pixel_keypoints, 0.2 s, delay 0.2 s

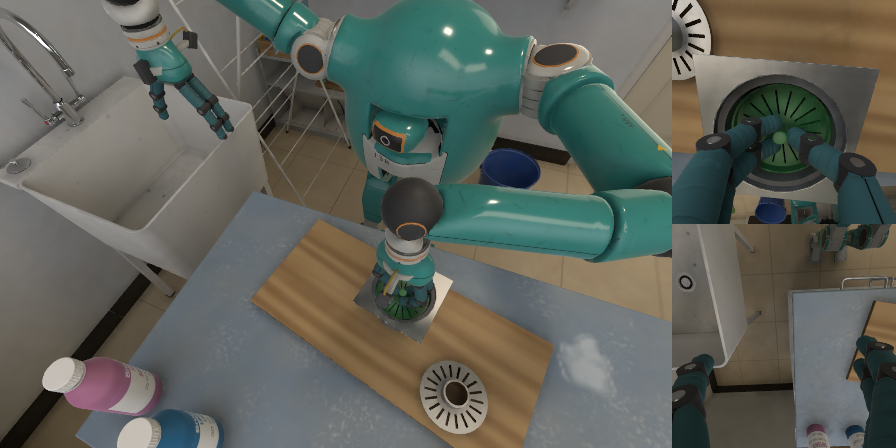R -274 -198 620, 7 57 82, 92 29 -27, 126, tips 0 -75 146, 12 74 147, -12 74 147. L 114 118 569, 11 58 81, -83 -39 40, 3, tips 0 11 145, 12 -10 147, -12 -10 147. Base. Camera 630, -7 -57 -82

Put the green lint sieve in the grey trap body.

R325252500 L568548501550588512579610489t500519500i500484499m500485499 B500500500
